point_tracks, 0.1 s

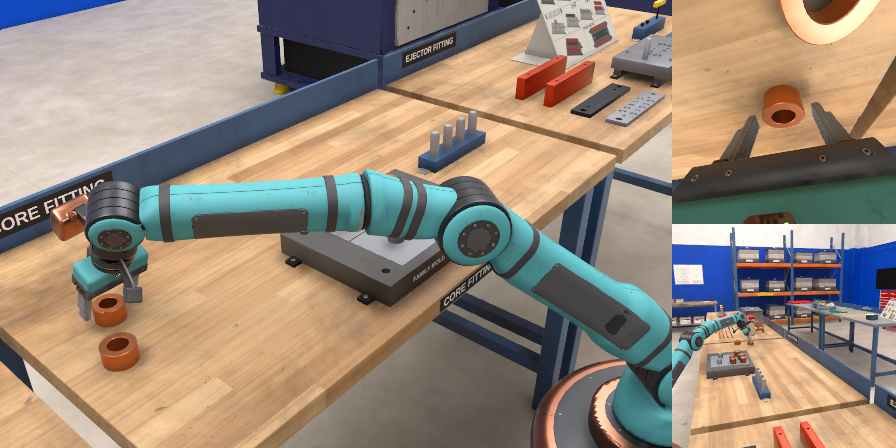R -389 131 1205, -29 64 71, -67 40 -63, 74. Camera 1619, -2 -86 -51
0: (110.9, 257.5, 1.119)
1: (130.0, 287.3, 1.234)
2: (81.8, 313.2, 1.175)

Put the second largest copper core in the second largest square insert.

0: (113.1, 264.2, 1.125)
1: (121.7, 298.4, 1.228)
2: (94.1, 313.3, 1.194)
